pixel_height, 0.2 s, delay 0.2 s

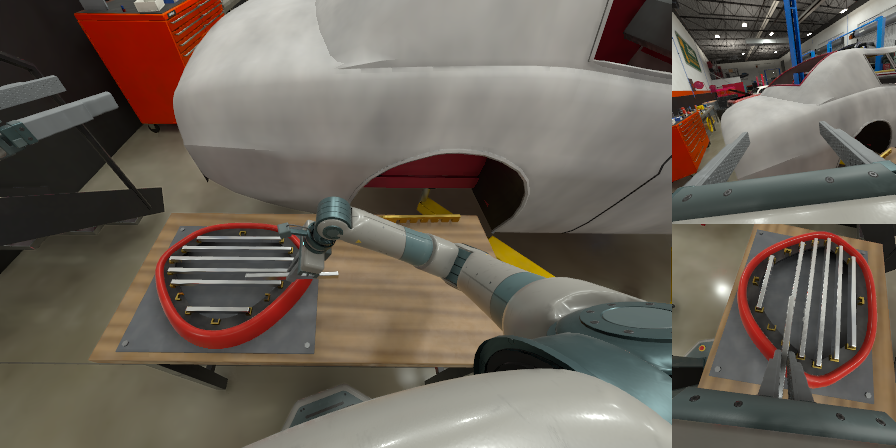R -119 621 331, -45 89 -1, -3 0 100, 12. L -430 187 435, 43 7 90, 90 1 -43, 128. Base. Camera 732, 0 77 63, 100 0 0

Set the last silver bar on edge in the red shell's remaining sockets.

R246280111500503501489 L077092545 B500500500
